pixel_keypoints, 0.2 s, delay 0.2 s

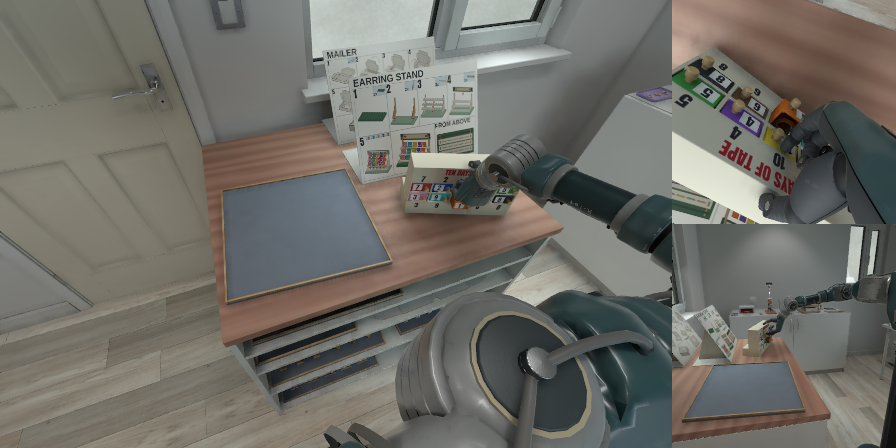R 328 -114 730, 4 -50 86, -1 86 50, 30, tips 15 15 124, 15 76 125, 6 44 74, -10 40 66, -22 39 59. Base. Head -50 48. Camera 1420, 0 -67 -74

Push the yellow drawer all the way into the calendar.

R657441466635413492633433474t502518496i499506500m500500500r500500500l500500500 B500500500
